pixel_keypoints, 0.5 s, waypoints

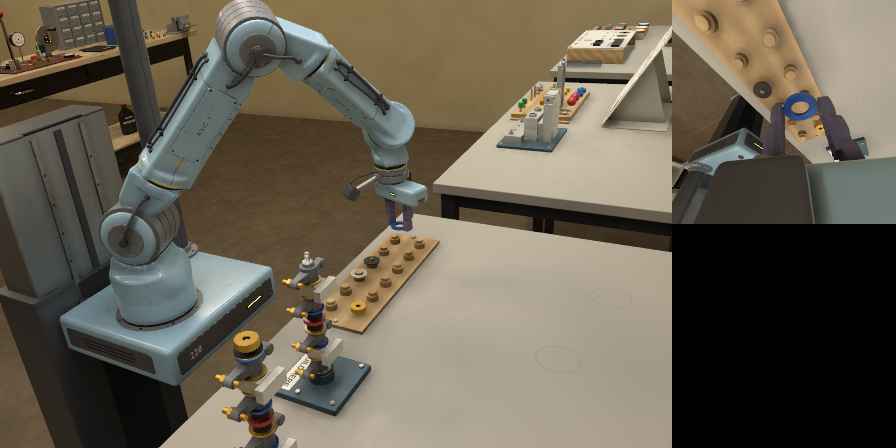R 116 -10 1257, 9 90 43, 65 28 -70, 34. Base. Camera 666, -9 -90 -43

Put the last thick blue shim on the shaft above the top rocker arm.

R518390344521479354526494347 B500500500
